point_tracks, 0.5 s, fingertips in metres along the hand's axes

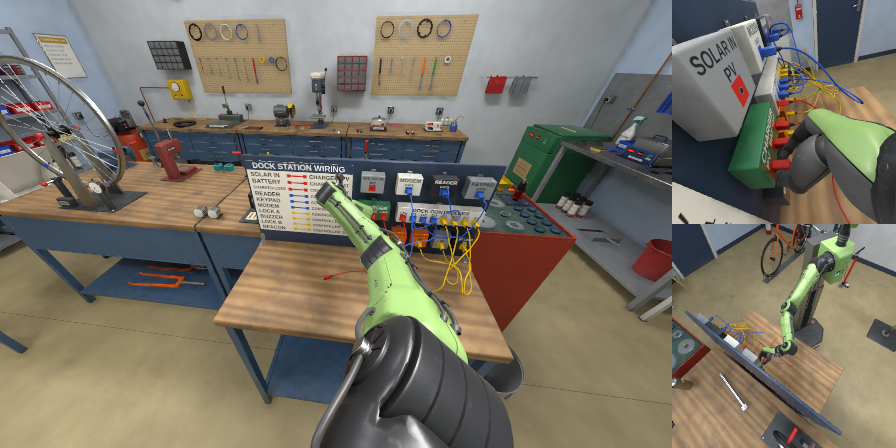R 104 -32 874, 13 19 97, 92 34 -19, 6, tips 11 33 123, 16 63 126, 7 45 63, -10 43 55. Base. Head -60 36. Camera 702, 0 -81 -58
0: (361.2, 206.8, 0.757)
1: (358.6, 213.6, 0.876)
2: (364.9, 215.9, 0.871)
3 thumb: (0.011, 0.033, 0.123)
4 index: (0.016, 0.063, 0.126)
5 middle: (0.007, 0.045, 0.063)
6 ring: (-0.010, 0.043, 0.055)
base: (0.000, 0.000, 0.000)
head: (-1.044, 0.620)

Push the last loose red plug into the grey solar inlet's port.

0: (350.5, 201.8, 0.714)
1: (345.2, 209.5, 0.833)
2: (354.0, 210.5, 0.831)
3 thumb: (0.014, 0.028, 0.124)
4 index: (0.015, 0.067, 0.126)
5 middle: (0.007, 0.043, 0.072)
6 ring: (-0.010, 0.040, 0.065)
